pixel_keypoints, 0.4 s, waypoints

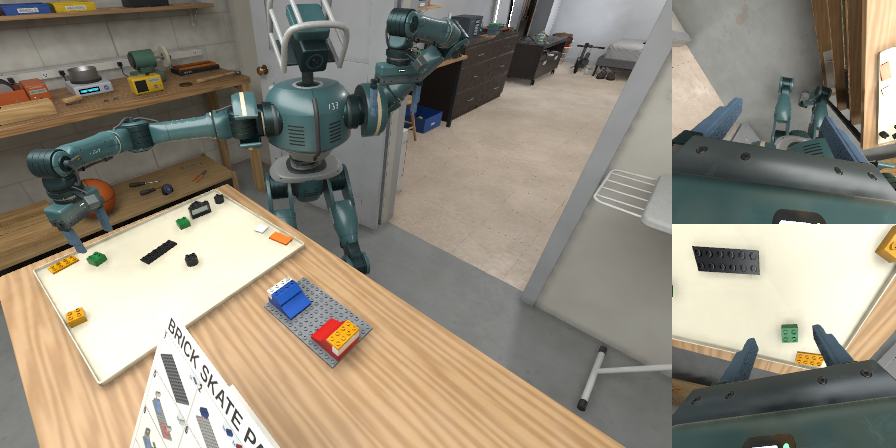R -617 34 849, 1 79 61, -21 60 -77, 77. L 162 -320 932, 0 80 60, -97 16 -20, 110. Base. Camera 626, 0 -80 -60

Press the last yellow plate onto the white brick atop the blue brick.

R193480510239521502198553515 L561259500 B500500500
